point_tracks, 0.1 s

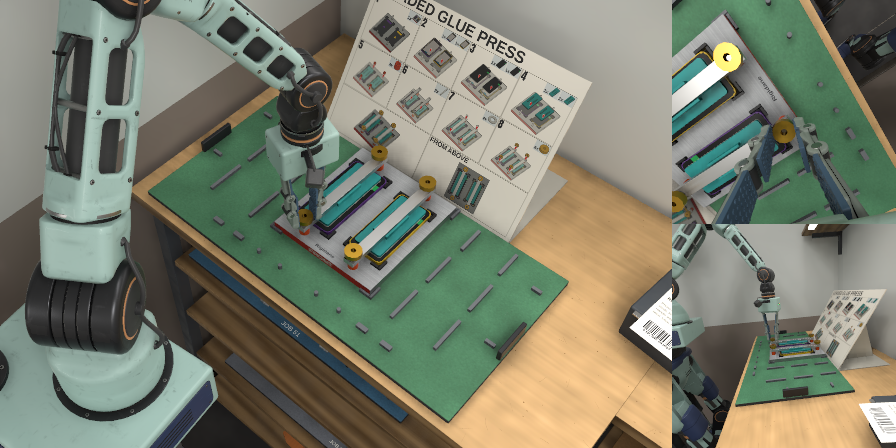R -52 -22 1369, -1 62 78, -88 37 -31, 27. Base. Camera 1137, 1 -62 -78
0: (301.9, 159.1, 1.275)
1: (315.9, 204.3, 1.376)
2: (290.2, 214.9, 1.361)
base: (0.000, 0.000, 0.000)

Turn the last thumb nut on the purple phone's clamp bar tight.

0: (302.0, 159.1, 1.275)
1: (320.1, 202.8, 1.378)
2: (286.0, 216.5, 1.359)
